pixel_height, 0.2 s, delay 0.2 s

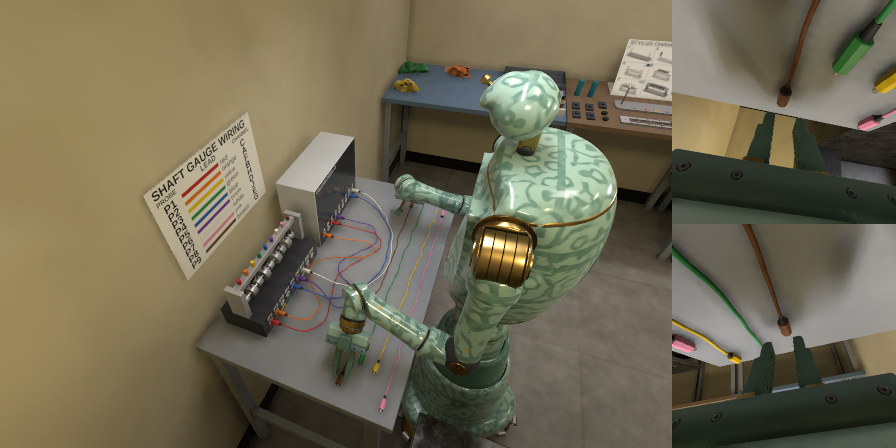R 264 969 1157, 25 77 59, -92 -1 40, 23. L -34 967 448, -24 76 -60, 92 -1 -38, 23. Base. Camera 1014, -3 68 73, 100 5 0

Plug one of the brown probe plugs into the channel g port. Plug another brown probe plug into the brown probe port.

R411203016500499500500 L340373018500500500499 B500500500
